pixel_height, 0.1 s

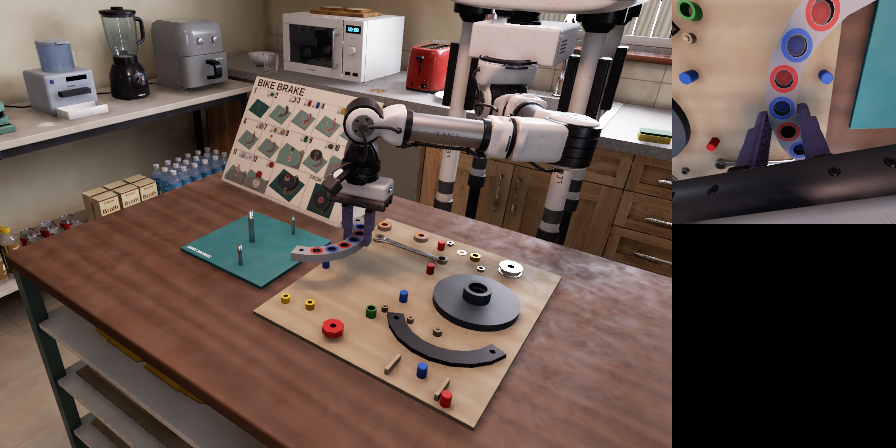R 52 450 809, 0 100 1, -91 0 41, 29. Base. Camera 536, 1 46 89, 100 -2 0

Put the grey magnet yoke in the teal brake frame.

R327225090500495500472
